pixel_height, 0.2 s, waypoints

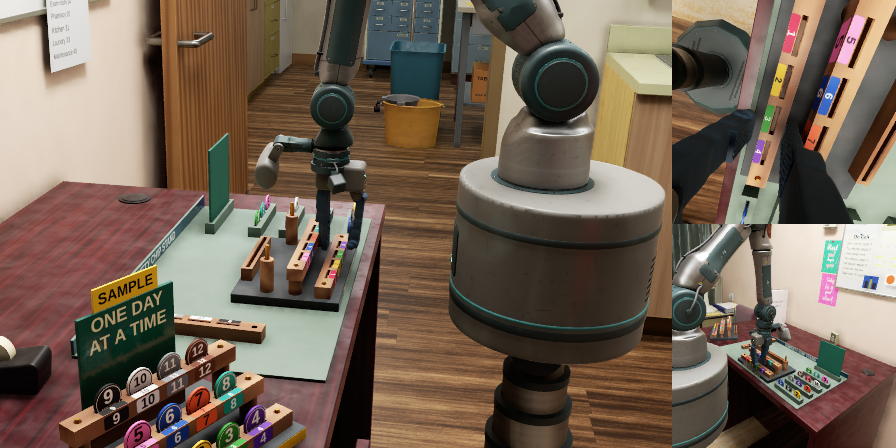R 4 553 1407, 0 100 0, -99 0 14, 33. Base. Camera 616, 1 35 94, 100 -3 0

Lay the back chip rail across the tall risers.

R327218106500500500500 B500500500
